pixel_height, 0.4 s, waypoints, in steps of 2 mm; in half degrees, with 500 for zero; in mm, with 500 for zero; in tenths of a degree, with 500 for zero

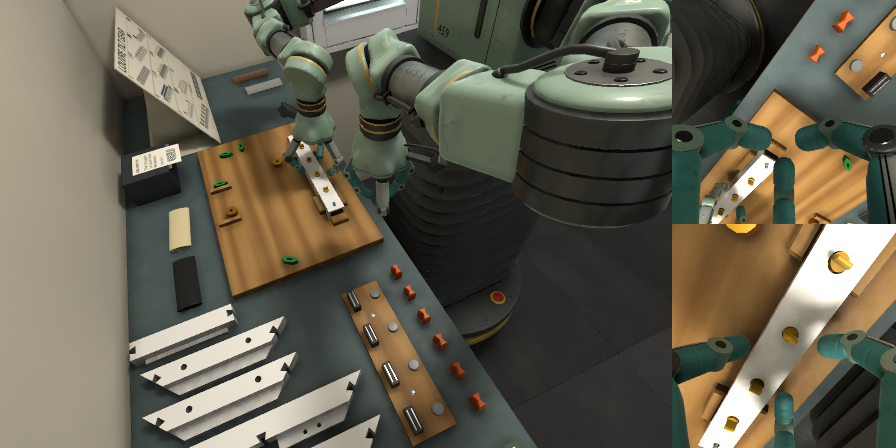R -91 560 649, -5 100 -2, 92 5 39, 61, tips 0 -39 141, 33 19 141, -33 19 140. L 39 464 436, 0 100 0, 1 0 -100, 22, tips 0 19 133, 17 -10 133, -17 -10 132. Base. Camera 1368, -6 77 64, 100 8 0

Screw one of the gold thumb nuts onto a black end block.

R314149428501500495501t500500500i499500500m500500500 L379199452t500500500i500500500m500500500 B500500500
